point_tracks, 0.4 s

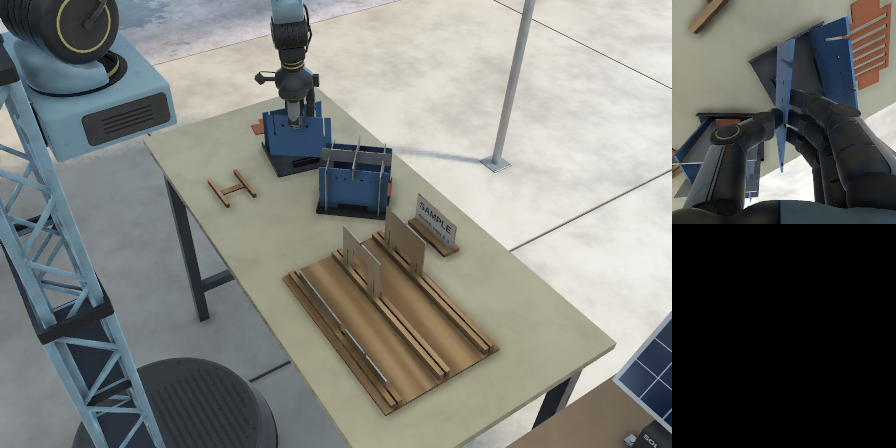R -103 -285 1699, 3 65 76, 11 -75 65, 0, tips 0 -12 175, 30 9 178, 0 9 177, -30 8 178. Camera 1940, 0 -74 -67
0: (293.8, 83.5, 1.609)
1: (296.9, 121.8, 1.693)
2: (298.0, 117.1, 1.706)
3: (0.000, -0.012, 0.175)
4: (0.030, 0.009, 0.178)
5: (0.000, 0.009, 0.177)
6: (-0.030, 0.008, 0.178)

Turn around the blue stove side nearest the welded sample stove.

0: (298.4, 83.3, 1.610)
1: (301.8, 121.0, 1.696)
2: (299.9, 116.5, 1.708)
3: (0.000, 0.011, 0.164)
4: (0.030, -0.003, 0.172)
5: (0.000, -0.004, 0.171)
6: (-0.030, -0.005, 0.172)
